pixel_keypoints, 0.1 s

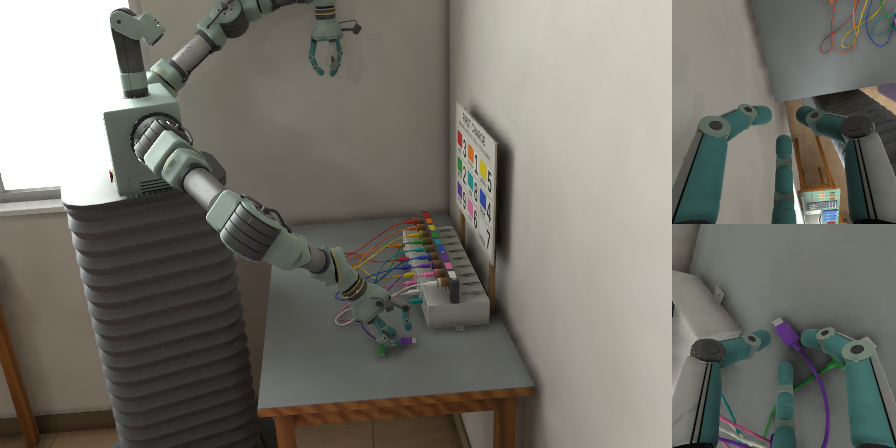R 146 254 1604, 65 67 36, -75 64 17, 37, tips 0 -24 146, 23 15 147, -24 15 147. L -20 -455 2027, 6 92 39, 37 34 -86, 30, tips 0 23 147, 20 -11 147, -20 -11 147. Camera 902, -7 -92 -39

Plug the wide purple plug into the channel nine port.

R540593497569645501551660497t500501500i499497499m501497499 L489208500495272498488268502t500500500i501500500m500500500
